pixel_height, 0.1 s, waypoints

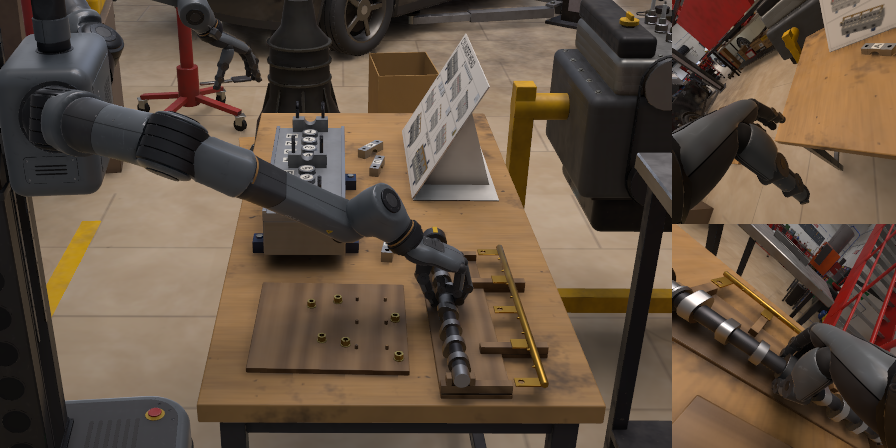R 193 838 1381, 11 99 0, 99 -11 -2, 16, tips 17 28 123, 25 64 124, 6 57 123, -13 40 61. L -251 721 2251, -1 100 0, -77 -1 -64, 96, tips 17 13 122, 29 -106 123, 6 -107 125, -18 -107 121. Base. Camera 865, 0 45 89, 100 0 0

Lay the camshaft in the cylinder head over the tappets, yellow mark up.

R444295032500500500486t502522493i499488496m500491495r500500498 L236079145 B500500500
